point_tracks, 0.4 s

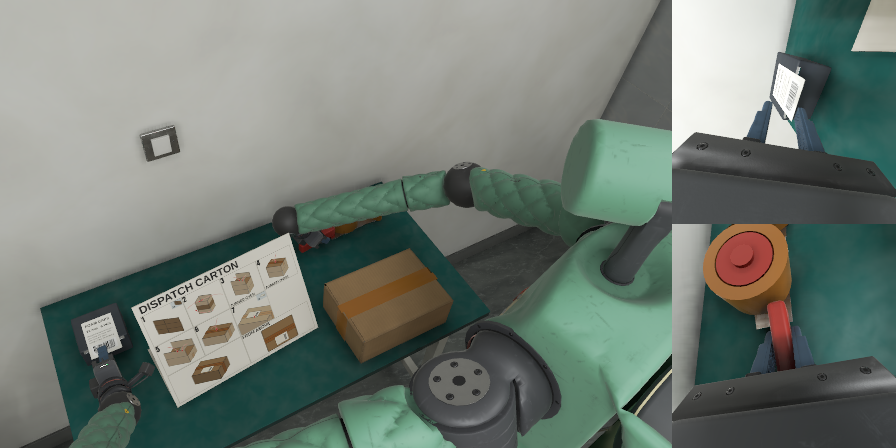R -42 41 1751, 45 22 86, 63 61 -49, 22. L -560 324 1356, -47 -38 79, 14 86 50, 33. Base. Camera 1375, 5 -65 -75
0: (302.5, 227.7, 1.647)
1: (317.7, 231.8, 1.761)
2: (325.9, 240.1, 1.741)
10: (112.2, 386.7, 1.261)
11: (108.3, 364.2, 1.369)
12: (100.9, 348.1, 1.343)
base: (0.000, 0.000, 0.000)

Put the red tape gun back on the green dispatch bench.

0: (302.4, 229.1, 1.650)
1: (315.8, 230.6, 1.769)
2: (328.1, 243.1, 1.738)
10: (115.2, 390.9, 1.278)
11: (111.0, 368.5, 1.386)
12: (103.6, 352.7, 1.360)
base: (0.000, 0.000, -0.001)
